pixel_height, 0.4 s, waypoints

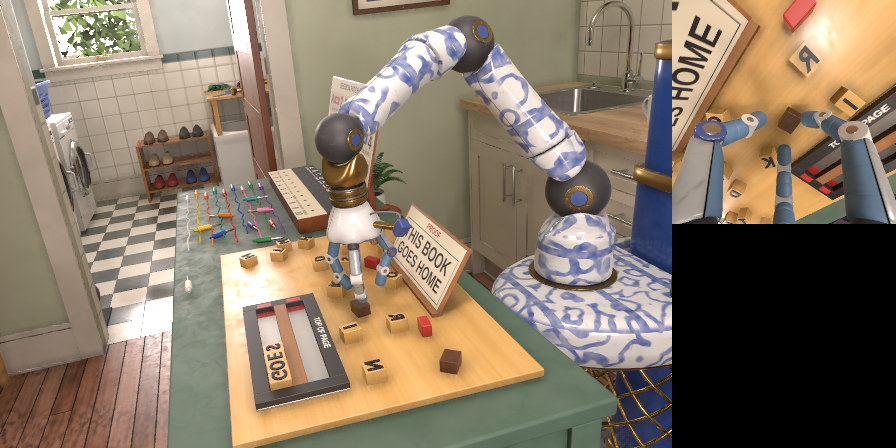R 0 416 816, 5 100 3, -91 6 -40, 45, tips 0 -31 147, 26 15 147, -26 15 147. Base. Camera 480, -4 35 94, 99 11 0

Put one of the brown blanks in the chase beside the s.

R364287056499502500499t500500500i500500500m500500500 B500500500
